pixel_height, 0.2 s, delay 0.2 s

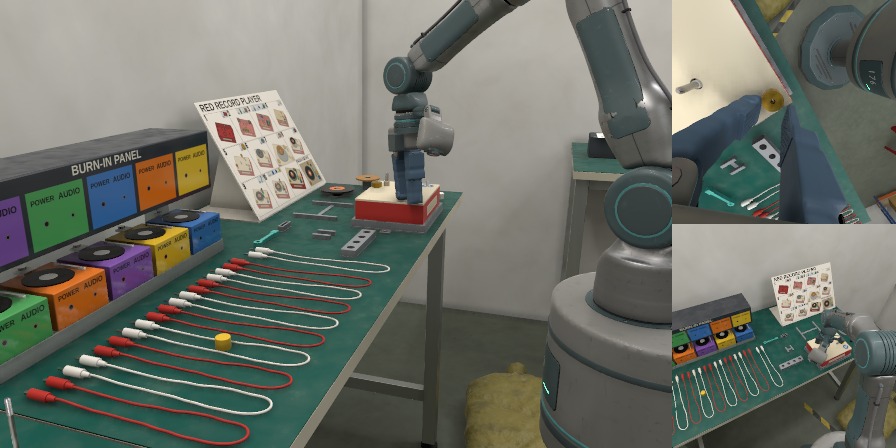R 158 304 1204, 6 99 -13, 37 -14 -92, 29. Base. Camera 382, 0 29 96, 100 1 0

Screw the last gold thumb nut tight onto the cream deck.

R419195079500485500499 B500500500
